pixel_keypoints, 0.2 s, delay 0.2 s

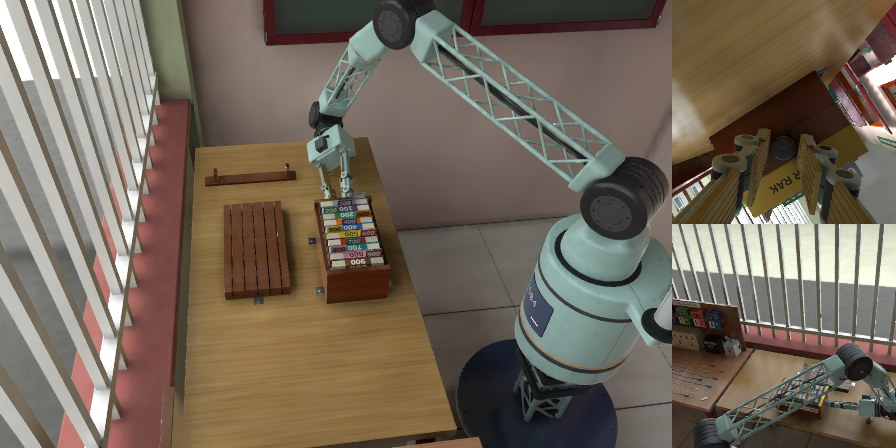R 12 -57 1650, 13 81 -58, 79 -44 -44, 33. Base. Camera 1156, 2 -72 -69

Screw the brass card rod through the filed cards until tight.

R498419500494469492513466508 B500500500
